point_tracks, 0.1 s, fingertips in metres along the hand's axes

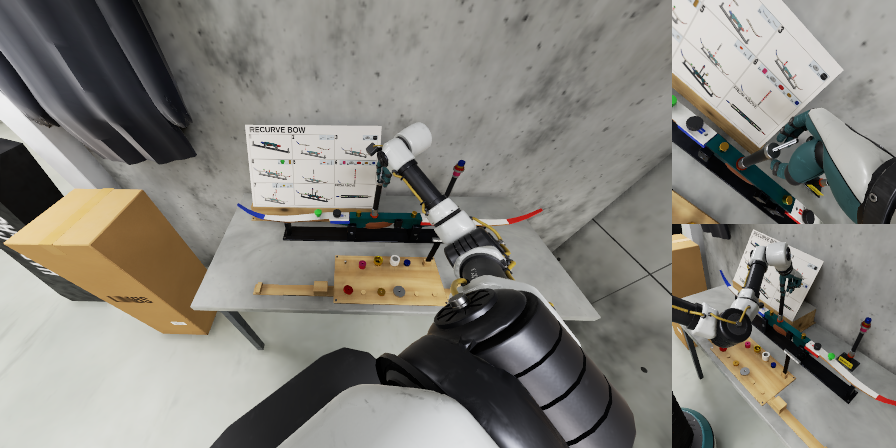R 166 -154 785, 0 68 73, -15 -73 67, 28, tips 16 25 124, 23 69 125, 6 68 125, -10 40 66, -21 39 59. Base. Head -34 47. Camera 756, 0 -68 -73
0: (388.6, 147.1, 0.697)
1: (384.5, 183.1, 0.768)
2: (380.6, 174.9, 0.801)
3 thumb: (0.016, 0.025, 0.124)
4 index: (0.023, 0.069, 0.125)
5 middle: (0.006, 0.068, 0.125)
6 ring: (-0.010, 0.040, 0.066)
7 little: (-0.021, 0.039, 0.059)
base: (0.000, 0.000, 0.000)
head: (-0.601, 0.820)

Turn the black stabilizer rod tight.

0: (381.2, 146.9, 0.697)
1: (377.8, 182.9, 0.769)
2: (374.1, 174.7, 0.801)
4 index: (0.023, 0.068, 0.125)
5 middle: (0.006, 0.069, 0.126)
6 ring: (-0.010, 0.041, 0.066)
base: (0.000, 0.000, -0.001)
